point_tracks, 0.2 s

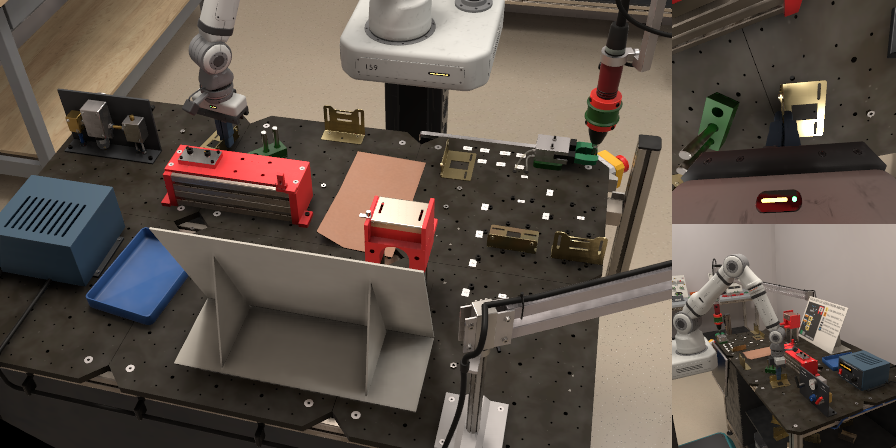R -241 -185 1832, 6 72 69, -89 -27 37, 1. Camera 1125, -6 -73 -68
0: (217.4, 94.4, 1.749)
1: (230.1, 140.6, 1.828)
2: (222.0, 138.4, 1.836)

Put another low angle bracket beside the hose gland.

0: (216.5, 89.7, 1.741)
1: (229.1, 136.4, 1.820)
2: (221.3, 134.2, 1.827)
